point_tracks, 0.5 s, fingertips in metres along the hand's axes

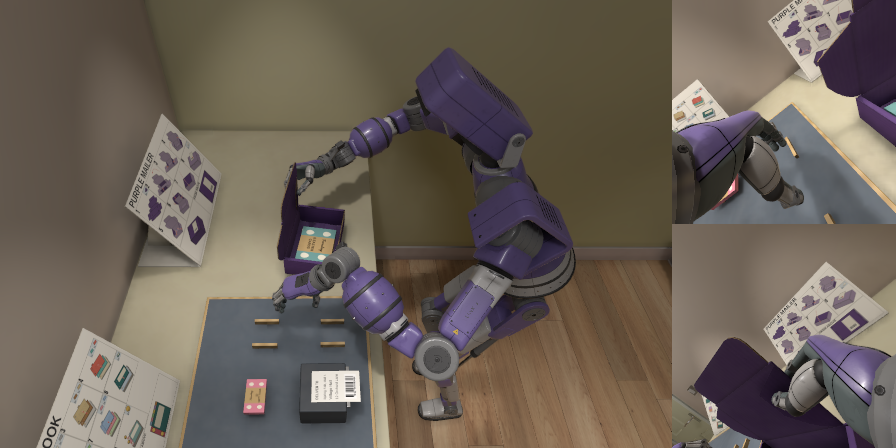R -127 -102 1493, -24 80 -55, -97 -22 11, 3, tips 16 31 124, 20 49 125, 4 49 125, -12 54 120. L -96 205 1284, -2 67 74, 100 7 -3, 68, tips 15 -5 125, 21 -88 126, 4 -88 125, -13 -90 121. Base. Camera 2048, 1 -67 -74
0: (304.1, 160.7, 1.559)
1: (296.7, 190.3, 1.492)
2: (289.6, 188.8, 1.494)
3 thumb: (0.016, 0.031, 0.124)
4 index: (0.020, 0.049, 0.125)
5 middle: (0.004, 0.049, 0.125)
6 ring: (-0.012, 0.054, 0.120)
10: (296.6, 274.3, 1.195)
11: (314.9, 302.6, 1.283)
12: (281.6, 300.1, 1.285)
13 thumb: (0.015, -0.005, 0.125)
14 index: (0.021, -0.088, 0.126)
15 middle: (0.004, -0.088, 0.125)
16 ring: (-0.013, -0.090, 0.121)
base: (0.000, 0.000, 0.000)

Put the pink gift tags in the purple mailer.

0: (304.1, 161.0, 1.560)
1: (296.3, 190.6, 1.493)
2: (289.9, 189.2, 1.495)
3 thumb: (0.016, 0.048, 0.119)
4 index: (0.020, 0.039, 0.121)
5 middle: (0.005, 0.040, 0.119)
6 ring: (-0.012, 0.053, 0.120)
10: (273.0, 311.0, 1.125)
11: (294.1, 338.0, 1.214)
12: (258.2, 336.2, 1.215)
14 index: (0.021, -0.089, 0.126)
15 middle: (0.004, -0.089, 0.125)
16 ring: (-0.013, -0.089, 0.121)
